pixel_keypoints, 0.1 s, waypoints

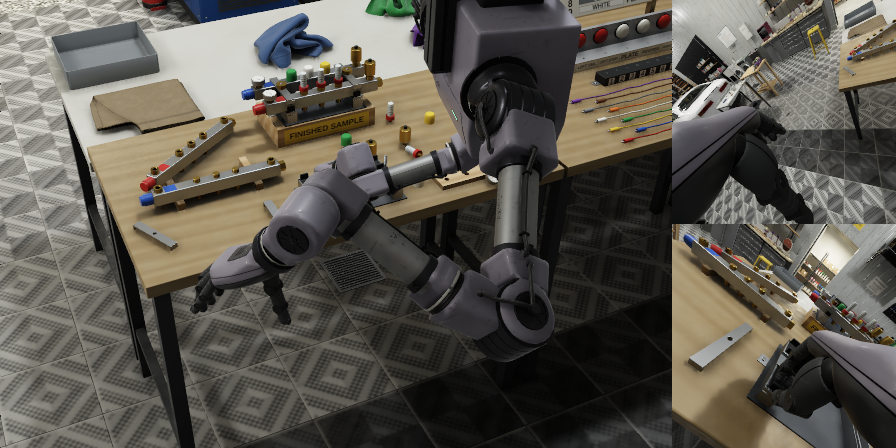R -25 -59 2164, -4 73 68, -47 -61 63, 10, tips 15 34 124, 22 59 125, 5 59 125, -12 42 56, -28 40 51. L -127 118 1281, 1 79 62, 90 26 -35, 96, tips 15 12 123, 26 -105 124, 5 -106 125, -16 -106 122, -40 -102 103. Base. Camera 1335, -1 -79 -61

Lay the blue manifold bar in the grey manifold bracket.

R490392493492457492484444494t500499500i500500500m500502500r500499505l500499504 L407524500t500500500 B500500500
